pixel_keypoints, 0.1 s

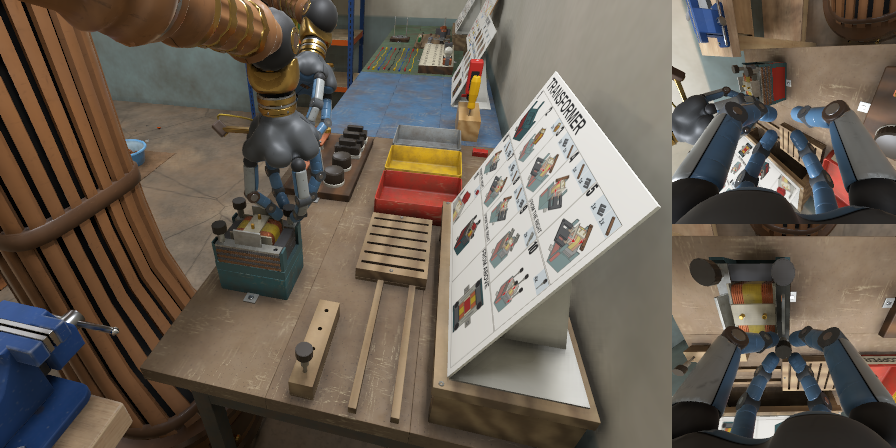R -85 -31 728, 3 81 58, 86 -32 40, 28, tips 0 -24 179, 24 0 179, 0 24 179, -24 0 179. L -85 -197 863, -17 97 -15, -56 3 83, 35, tips 0 28 179, 27 0 179, 0 -28 179, -28 0 178. Base. Camera 542, 0 -82 -58

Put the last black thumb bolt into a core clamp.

R446371488439470487466456491t500499500i501500500m500501500r499500500 L470288500453369503467359497t500500500i501500500m500500500r500500500 B500500500
